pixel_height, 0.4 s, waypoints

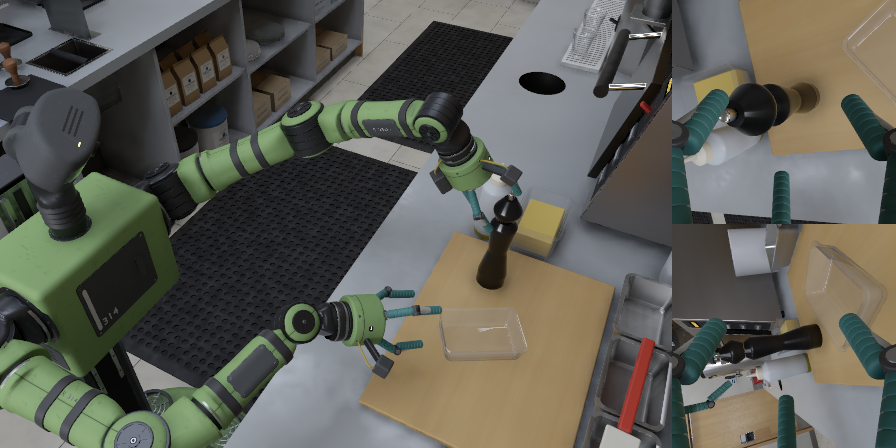R 143 810 627, 92 28 28, -9 83 -55, 88. L 282 719 806, 53 85 0, -28 17 -95, 89. Camera 966, 0 69 73, 100 1 0

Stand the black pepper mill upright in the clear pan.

R422315156500500500500 L496188265512513496503
